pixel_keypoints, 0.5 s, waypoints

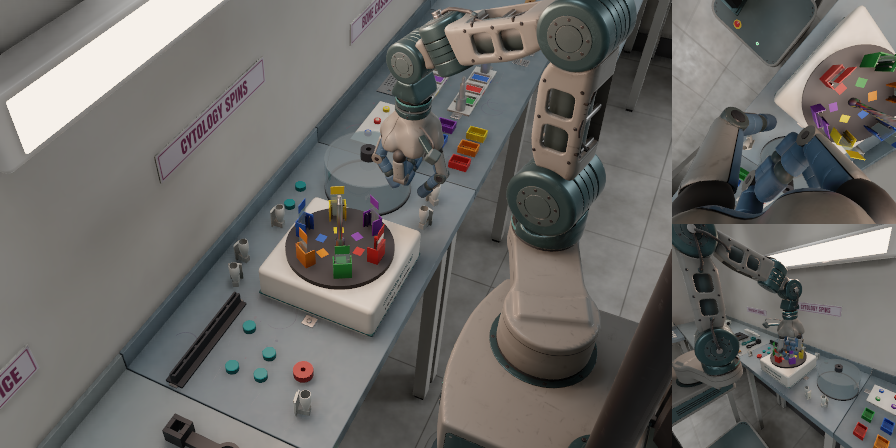R 131 -71 1331, 2 73 69, -87 -32 37, 34, tips 0 -27 157, -23 0 96, 0 26 157, 16 0 128. Base. Camera 1055, -1 -72 -69

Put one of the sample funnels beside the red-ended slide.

R592388594601468588575453589t500500500i499500501m500500500r503500497 B500500500
